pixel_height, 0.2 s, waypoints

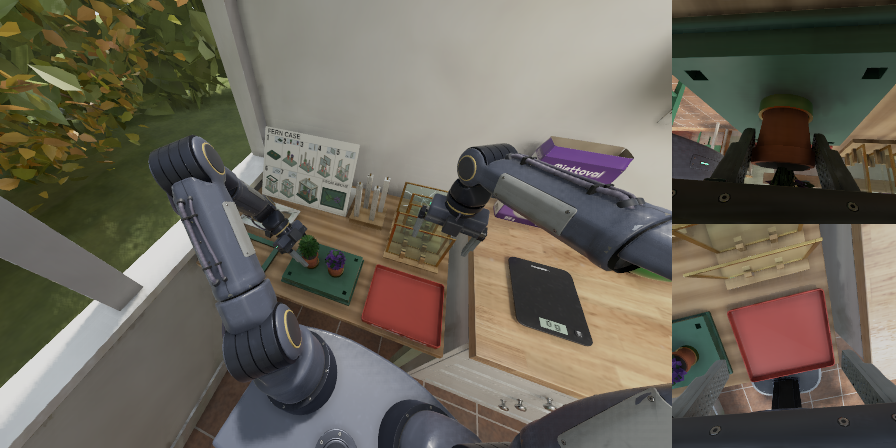R 258 456 320, 0 100 0, 88 0 -48, 110. L -90 665 403, 64 67 -37, 50 0 87, 54. Base. Camera 740, 0 77 63, 100 0 0

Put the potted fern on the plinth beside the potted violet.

R439240283500500500500 L309256069500500500490
